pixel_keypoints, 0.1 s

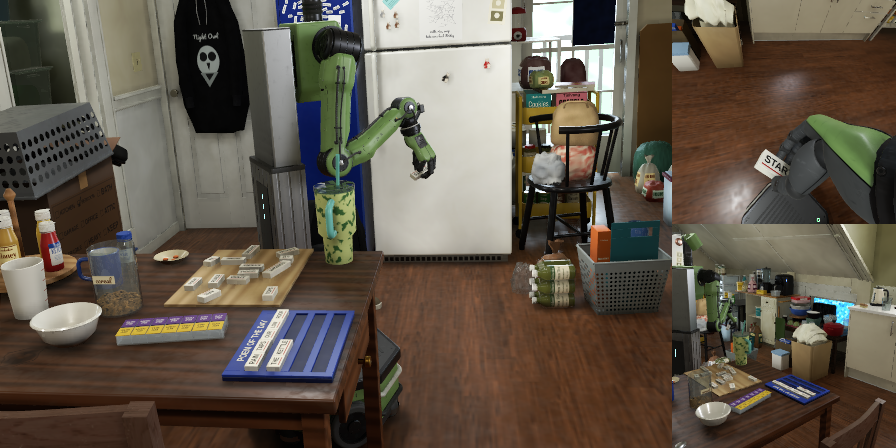R 277 -174 2336, -7 69 72, 64 58 -50, 21, tips 15 28 124, 24 65 125, 7 65 125, -10 43 56. Base. Camera 653, -7 -96 -28

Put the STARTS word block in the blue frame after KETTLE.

R589377500581416498586422502t501513497i499494499m500493498r500500500 B510500490
